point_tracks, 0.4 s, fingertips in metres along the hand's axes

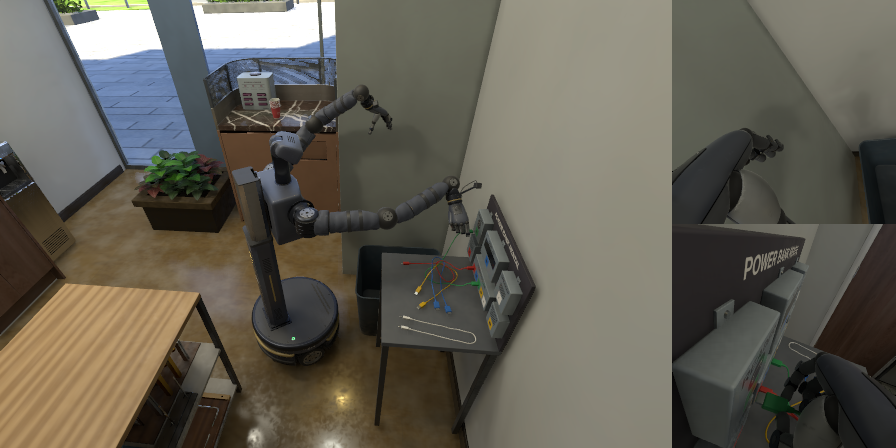R 553 42 1415, 36 80 49, -16 57 -81, 4, tips 17 32 107, 20 59 109, 6 45 62, -10 43 56, -22 42 51. L 224 -476 1681, 3 78 63, -90 30 -32, 96, tips 15 12 123, 21 -106 124, 4 -106 125, -13 -107 122, -28 -104 102. Base. Camera 1142, -3 -78 -63
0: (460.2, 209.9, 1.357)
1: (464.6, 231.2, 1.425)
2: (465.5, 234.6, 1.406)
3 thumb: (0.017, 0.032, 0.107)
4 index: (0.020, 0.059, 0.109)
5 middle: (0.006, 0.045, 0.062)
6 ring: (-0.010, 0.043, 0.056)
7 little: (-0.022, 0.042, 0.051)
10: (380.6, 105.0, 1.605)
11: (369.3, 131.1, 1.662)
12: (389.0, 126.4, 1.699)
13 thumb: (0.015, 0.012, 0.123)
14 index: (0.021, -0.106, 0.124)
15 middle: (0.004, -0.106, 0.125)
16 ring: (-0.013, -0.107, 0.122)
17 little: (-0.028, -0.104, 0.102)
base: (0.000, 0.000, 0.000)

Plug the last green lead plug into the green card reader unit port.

0: (461.0, 210.0, 1.358)
1: (465.7, 232.1, 1.423)
2: (466.3, 234.8, 1.406)
3 thumb: (0.017, 0.036, 0.105)
4 index: (0.020, 0.050, 0.104)
6 ring: (-0.010, 0.042, 0.056)
7 little: (-0.021, 0.041, 0.051)
10: (380.6, 105.0, 1.605)
11: (369.4, 131.2, 1.662)
12: (389.1, 126.5, 1.699)
